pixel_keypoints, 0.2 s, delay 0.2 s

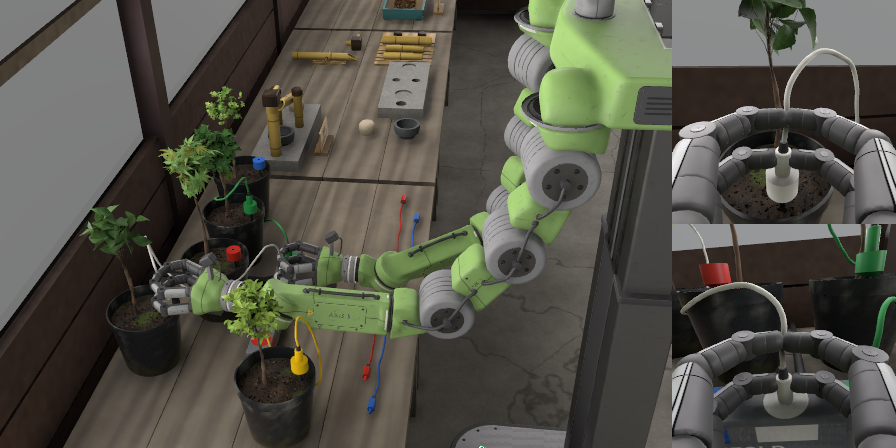R -130 85 1793, -99 -9 13, 16 -52 84, 0, tips 20 -6 131, 18 6 131, -18 11 128, -18 -12 129. L -347 113 1558, -95 -14 26, 30 -53 79, 0, tips 19 7 131, 18 -5 131, -18 -11 129, -18 11 129. Base. Camera 1969, -4 -83 -56

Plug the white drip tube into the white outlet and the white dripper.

R494564500437566493442548507t498482500i500519499m500513503r500488503 L378602501326575508315598493t499517499i500480500m500487501r500513501 B500500500
